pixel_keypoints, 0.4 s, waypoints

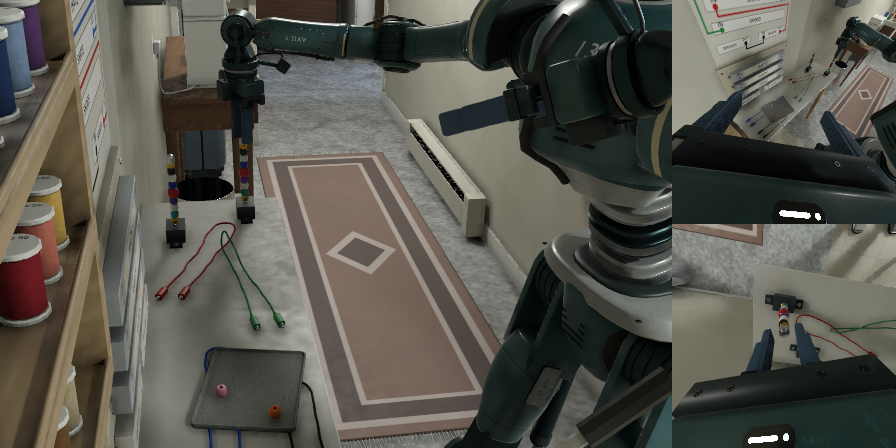R -185 -177 1630, -2 90 43, 52 38 -76, 30. L 145 -102 761, -68 12 72, 69 -22 69, 110. Base. Camera 719, 2 -90 -43

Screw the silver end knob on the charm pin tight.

R405263494401347494412357494 B500500500
